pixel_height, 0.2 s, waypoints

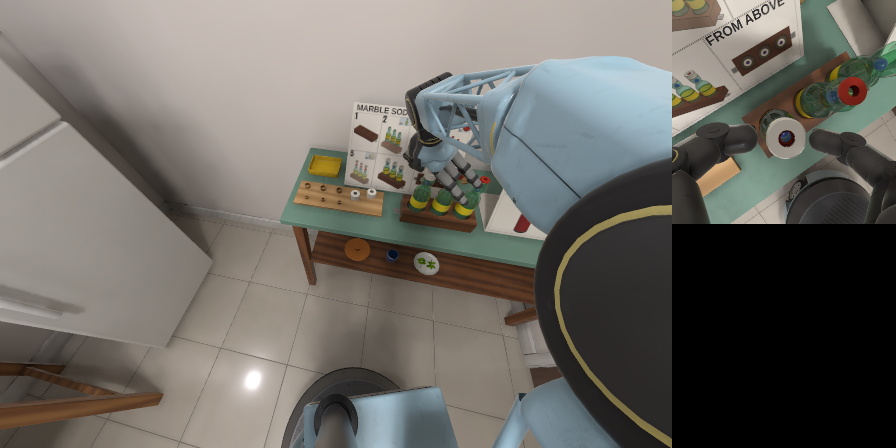R 290 479 513, 37 90 23, 67 -8 -74, 46, tips 0 -36 157, 30 124 157, 0 34 160, -30 124 158. Base. Head 83 55. Camera 675, 0 82 57, 100 0 0

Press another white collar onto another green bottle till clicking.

R430172203500500500499t500499500i500500500m500500500r500500500 E499500
